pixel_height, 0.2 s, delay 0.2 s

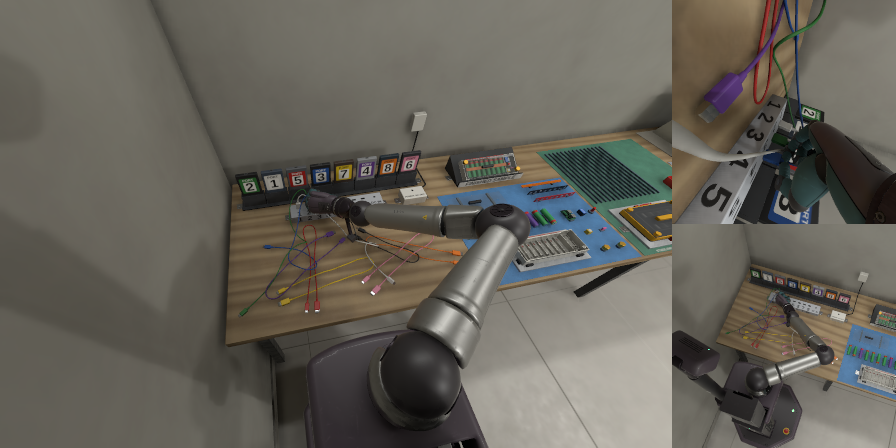R -70 700 660, -18 40 90, -98 0 -20, 0, tips 17 38 105, 20 48 106, 6 43 72, -10 40 64, -21 39 58. Base. Camera 763, 0 79 61, 100 0 0

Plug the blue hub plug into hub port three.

R315198053500500500500t503519488i504482485m500500496r500500495l501501497 B500500500
